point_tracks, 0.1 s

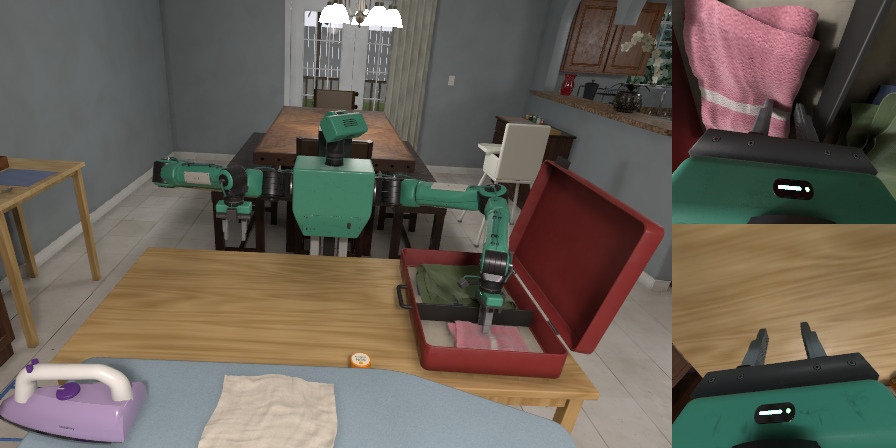R -343 41 1466, -6 91 40, 100 5 3, 48. L 456 314 1326, -6 96 27, 3 -27 96, 32. Base. Camera 1633, 6 -91 -41
0: (233.0, 202.2, 1.418)
1: (224.3, 234.5, 1.466)
2: (244.4, 235.5, 1.467)
10: (488.8, 289.2, 1.293)
11: (480.2, 320.8, 1.351)
12: (485.2, 329.2, 1.301)
base: (0.000, 0.000, 0.000)

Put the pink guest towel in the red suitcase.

0: (233.0, 202.1, 1.418)
1: (224.3, 234.5, 1.466)
2: (244.4, 235.4, 1.467)
10: (489.8, 287.9, 1.286)
11: (481.0, 319.3, 1.346)
12: (486.0, 328.0, 1.296)
